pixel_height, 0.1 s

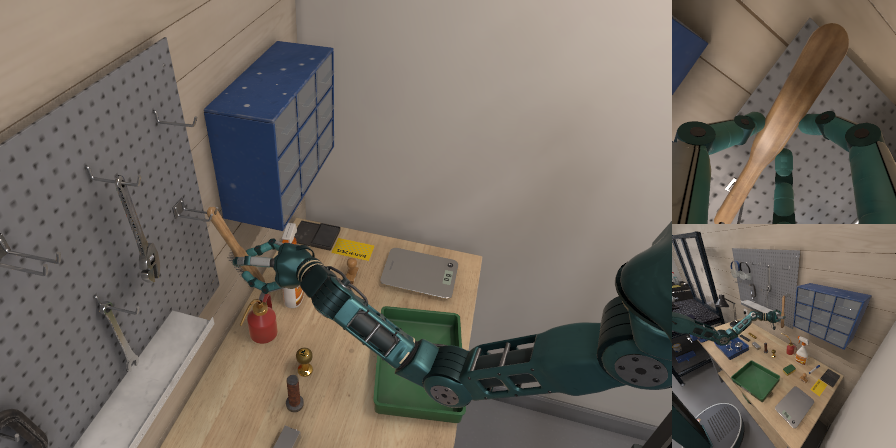R -196 796 801, -91 27 32, -29 17 -94, 36, tips 0 -29 152, 21 12 152, -22 13 151. Camera 1170, 0 65 76, 100 0 0

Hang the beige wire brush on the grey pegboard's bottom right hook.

R236265369500501516485t500511496i499496499m504493498
